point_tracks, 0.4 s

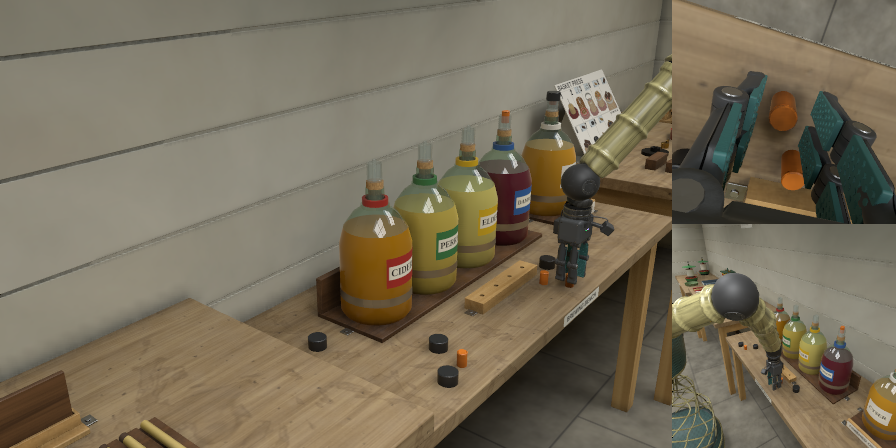R 580 117 1666, 3 93 36, -67 29 -68, 38. Base. Camera 770, -3 -93 -36
0: (574.7, 225.2, 1.622)
1: (575.0, 266.5, 1.686)
2: (564.8, 274.4, 1.646)
base: (0.000, 0.000, 0.000)

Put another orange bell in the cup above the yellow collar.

0: (574.9, 225.6, 1.621)
1: (573.1, 268.4, 1.677)
2: (567.0, 273.2, 1.653)
base: (0.000, 0.000, 0.001)
